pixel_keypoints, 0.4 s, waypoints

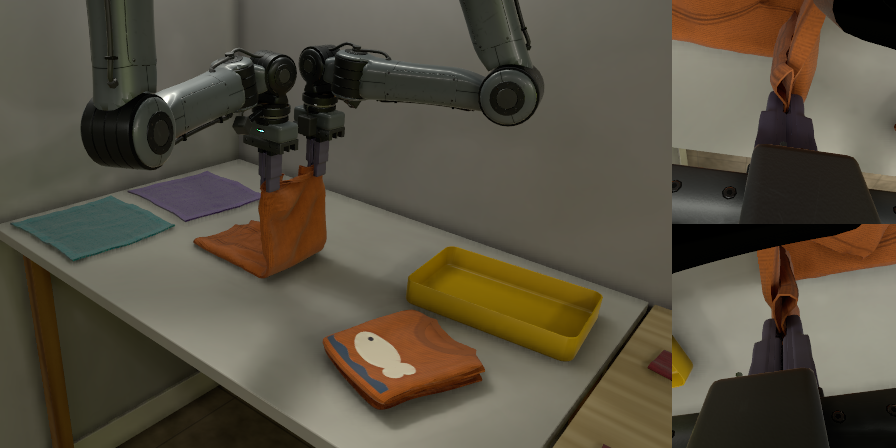R -39 -112 1273, -6 91 40, -77 -30 56, 6. L -125 -76 1185, -6 91 40, 77 29 -56, 4. Base. Camera 612, 6 -91 -40

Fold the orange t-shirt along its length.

R477327507481417505469411508 L428343507432437508425434505 B500500500
